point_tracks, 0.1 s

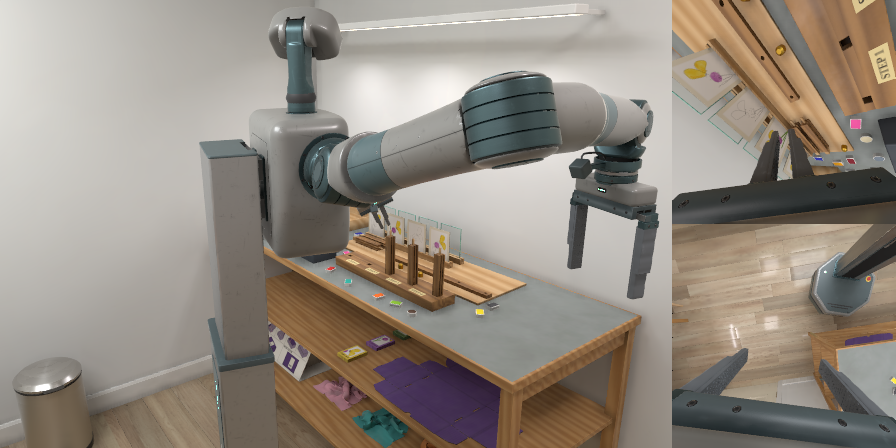R 455 87 956, 2 96 29, -31 -27 91, 128. L 181 -3 2103, 33 57 75, -89 45 6, 17. Base. Camera 774, -2 -96 -30
0: (610.8, 206.3, 0.921)
1: (637.0, 290.8, 0.888)
2: (572.1, 259.9, 1.023)
10: (374.1, 203.3, 2.013)
11: (378.8, 224.4, 2.104)
12: (387.5, 220.0, 2.102)
base: (0.000, 0.000, 0.000)

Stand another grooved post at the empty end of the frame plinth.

0: (610.8, 206.3, 0.921)
1: (637.0, 290.8, 0.888)
2: (572.1, 259.8, 1.023)
10: (376.7, 203.8, 2.058)
11: (379.5, 228.6, 2.136)
12: (387.8, 224.1, 2.141)
